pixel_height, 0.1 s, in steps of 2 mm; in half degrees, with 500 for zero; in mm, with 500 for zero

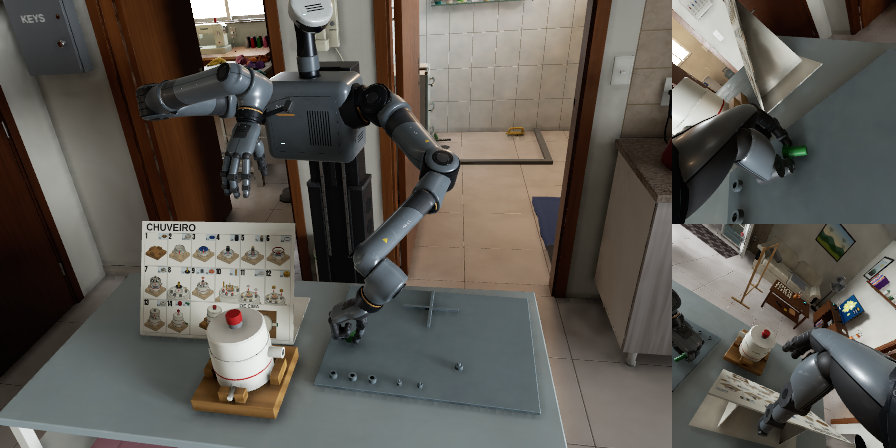R -239 486 1127, 0 100 0, -34 0 -94, 96, tips 17 -13 122, 29 106 123, 6 107 125, -18 107 121. L -39 852 976, 0 100 0, 96 0 -27, 6, tips 15 -32 123, 25 -64 125, 6 -44 71, -13 -40 63. Camera 1717, -4 48 88, 100 8 0

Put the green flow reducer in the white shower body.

R252180616 L348336433500500500494t503488497i499511496m500500497r500500497
